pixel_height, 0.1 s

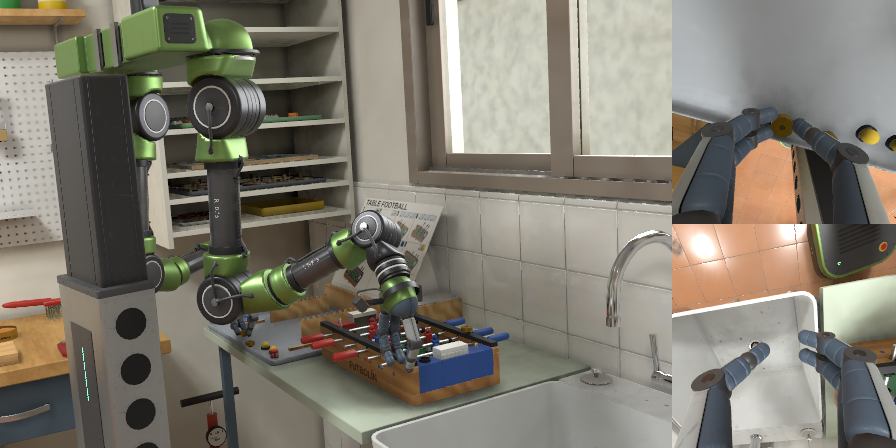R 90 432 1311, 0 100 0, -40 0 91, 31, tips 0 -24 145, 12 24 146, -12 24 146. L -292 553 2032, 0 100 0, 67 0 -74, 17, tips 0 17 145, 12 -15 146, -12 -18 147. Base. Camera 589, -1 13 99, 100 7 0

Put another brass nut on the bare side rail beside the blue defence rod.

R401359157500500500501t500500500i500500500m500499500 L250323059500500500484t500493498i500503499m500507498 B500500500
